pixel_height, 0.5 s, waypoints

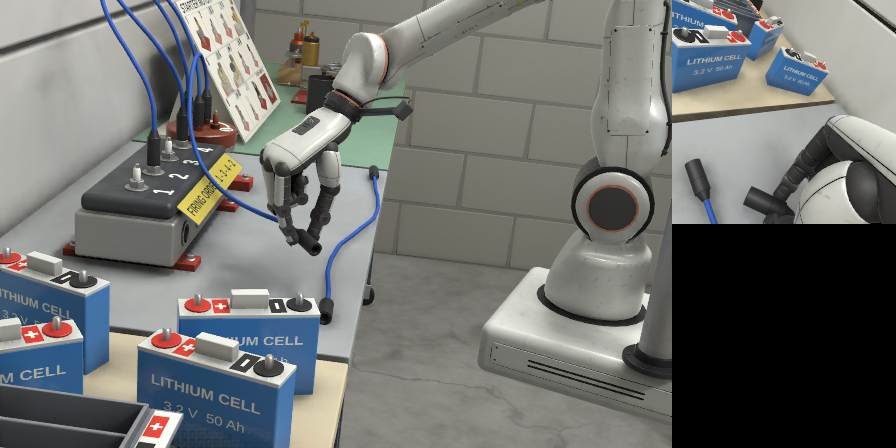R -11 495 1335, 5 100 -2, -87 3 -50, 6, tips 21 45 176, 23 81 178, 10 62 91, -14 59 81, -31 59 73. Base. Camera 592, 3 34 94, 100 -9 0

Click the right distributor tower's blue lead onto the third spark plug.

R280193144536499519494t503526492i505473489m500503496r499503498l500502498 B500500500
